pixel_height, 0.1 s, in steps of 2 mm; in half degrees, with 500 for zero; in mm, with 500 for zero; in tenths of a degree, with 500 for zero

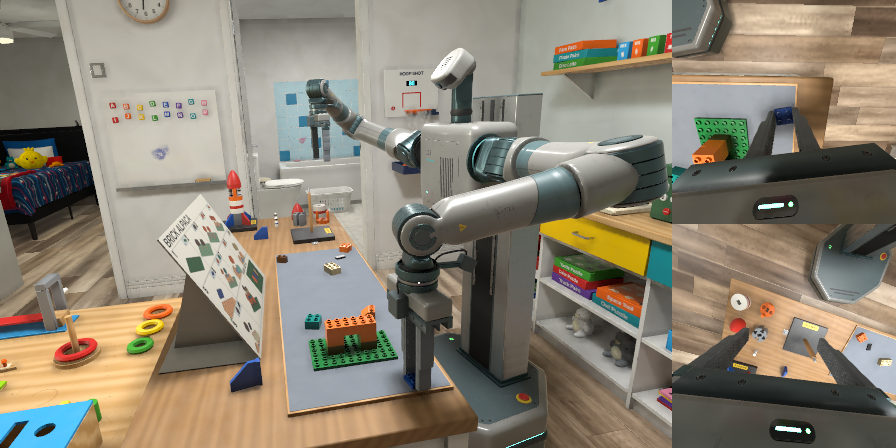R -67 173 1624, 0 100 0, 34 0 -94, 128. L 115 440 593, 0 100 0, 33 0 -94, 31. Base. Camera 1224, -1 27 96, 100 5 0

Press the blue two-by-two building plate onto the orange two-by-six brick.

R320156525500500500500 L407354408500503500469 B500500500
